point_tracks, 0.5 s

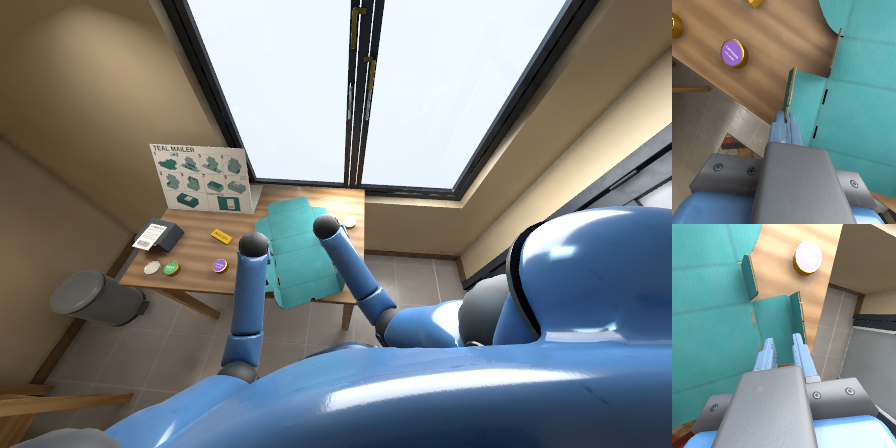R 7 68 852, 16 27 95, 92 -38 -5, 26. L -290 145 798, -31 39 87, 92 -10 37, 2. Base. Camera 862, 0 -57 -82
0: (331.4, 233.9, 0.738)
1: (331.3, 243.1, 0.853)
2: (342.4, 238.5, 0.851)
10: (253.3, 254.7, 0.694)
11: (256.8, 263.3, 0.802)
12: (250.3, 264.3, 0.793)
base: (0.000, 0.000, 0.000)

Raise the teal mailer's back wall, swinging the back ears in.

0: (336.1, 218.9, 0.735)
1: (330.3, 234.0, 0.843)
2: (342.8, 230.0, 0.848)
10: (241.8, 248.8, 0.669)
11: (257.5, 256.3, 0.787)
12: (238.2, 263.7, 0.764)
